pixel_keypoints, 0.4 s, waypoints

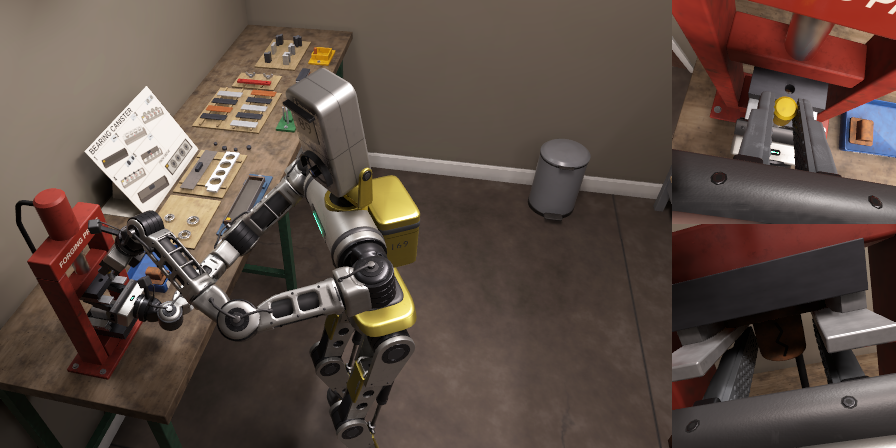R -621 172 1477, -95 -30 2, 23 -66 71, 46. L -546 101 1375, -65 45 61, 22 -66 72, 17. Base. Camera 1288, -3 -74 -67

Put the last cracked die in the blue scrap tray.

R301619501255604511260592492 L293529500273557496270566504 B500500500
